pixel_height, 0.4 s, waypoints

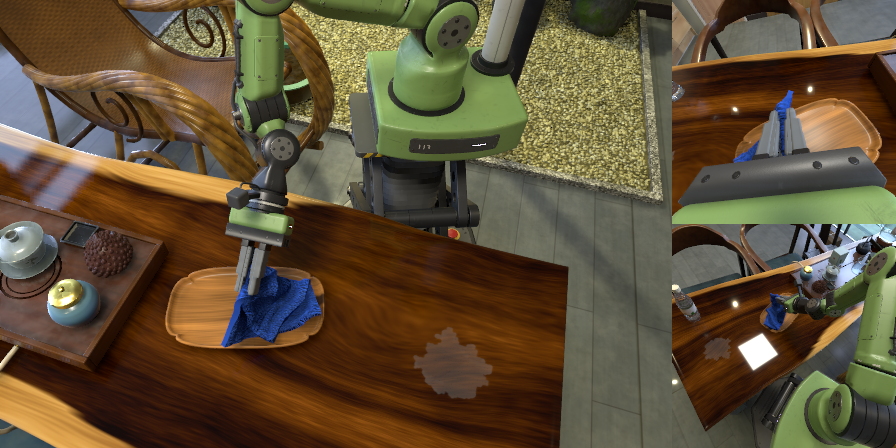R -144 697 402, -21 56 -80, -97 0 26, 9. Camera 809, 0 80 60, 100 0 0

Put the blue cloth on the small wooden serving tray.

R236292060500511500496
